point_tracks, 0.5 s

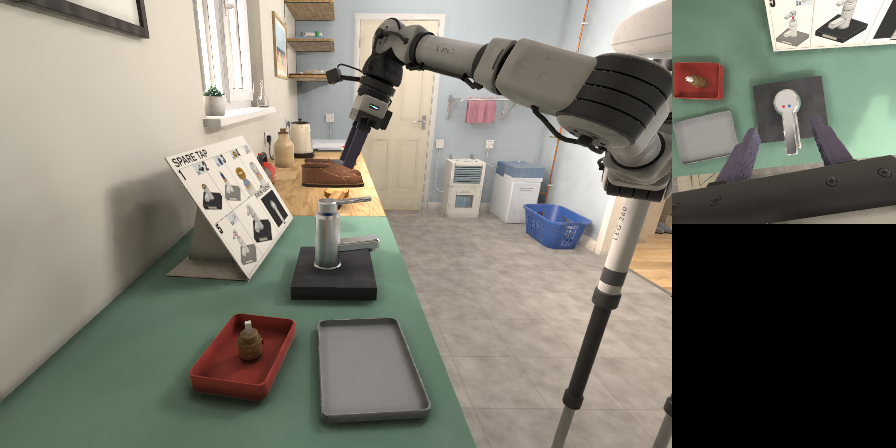R 24 -130 712, -37 88 29, -7 -34 94, 60. Camera 383, 1 -94 -34
0: (371.1, 98.3, 0.677)
1: (349.2, 161.1, 0.674)
2: (345.0, 154.4, 0.749)

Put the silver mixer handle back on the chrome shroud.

done
